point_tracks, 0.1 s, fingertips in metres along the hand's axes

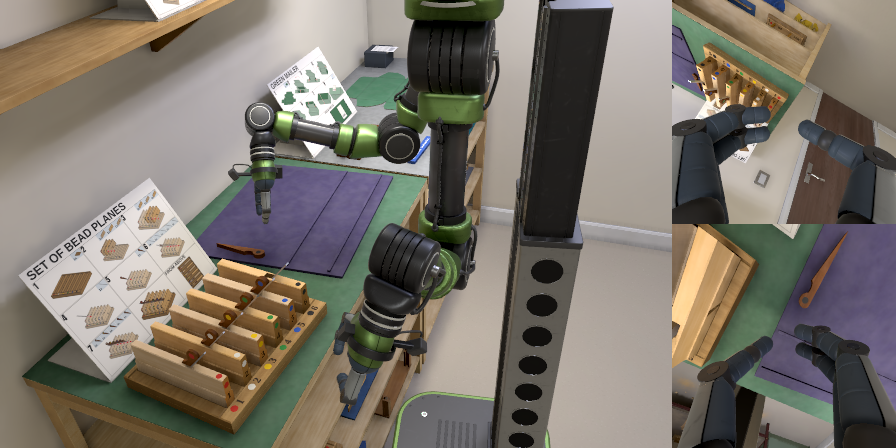R -182 -27 1506, -4 84 54, -20 -54 82, 24, tips 0 -21 145, 12 20 147, -12 20 147. L 9 218 903, -32 52 79, -11 81 -58, 27, tips 0 23 129, 12 -21 130, -12 -21 130. Base. Camera 972, -8 -83 -55
0: (262.5, 170.6, 1.442)
1: (264.5, 217.0, 1.488)
2: (262.8, 208.0, 1.524)
3 thumb: (0.000, -0.021, 0.145)
4 index: (0.012, 0.020, 0.147)
5 middle: (-0.012, 0.020, 0.147)
10: (370.0, 336.5, 0.808)
11: (339.3, 380.5, 0.889)
12: (342.5, 351.4, 0.916)
13 thumb: (0.000, 0.023, 0.129)
14 index: (0.012, -0.021, 0.130)
15 middle: (-0.012, -0.021, 0.130)
base: (0.000, 0.000, 0.000)

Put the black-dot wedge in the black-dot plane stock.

0: (263.1, 170.1, 1.443)
1: (265.0, 216.4, 1.490)
2: (263.3, 207.5, 1.526)
4 index: (0.012, 0.019, 0.147)
5 middle: (-0.012, 0.019, 0.147)
10: (370.8, 334.6, 0.809)
11: (340.0, 378.8, 0.890)
12: (343.2, 349.9, 0.918)
base: (0.002, 0.020, 0.091)
